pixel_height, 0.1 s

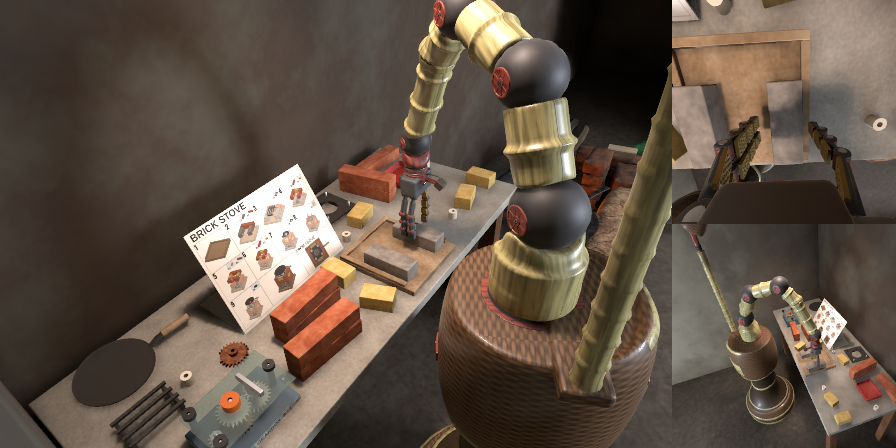R 170 864 1147, 2 100 -1, 63 -1 78, 78. Base. Camera 949, -5 59 80, 100 9 0

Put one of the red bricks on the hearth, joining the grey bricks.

R408219120500515500500 B500500500
